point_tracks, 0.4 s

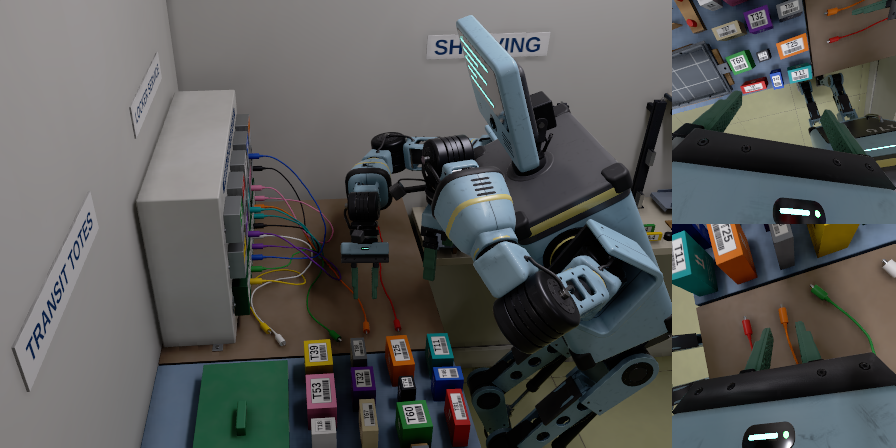R 69 165 1578, 1 100 -6, -100 1 -1, 32. L 193 60 1256, 1 84 54, 41 -49 77, 110. Base. Camera 1056, -1 -85 -53
0: (363.5, 242.1, 1.585)
1: (375.1, 292.8, 1.578)
2: (353.0, 293.0, 1.578)
10: (442.9, 199.9, 1.192)
11: (447.4, 237.3, 1.306)
12: (427.4, 274.1, 1.206)
base: (0.000, 0.000, 0.000)

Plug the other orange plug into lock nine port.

0: (362.9, 249.3, 1.579)
1: (375.6, 300.0, 1.573)
2: (353.4, 300.7, 1.571)
10: (442.9, 200.0, 1.192)
11: (447.3, 237.4, 1.306)
12: (427.5, 274.1, 1.206)
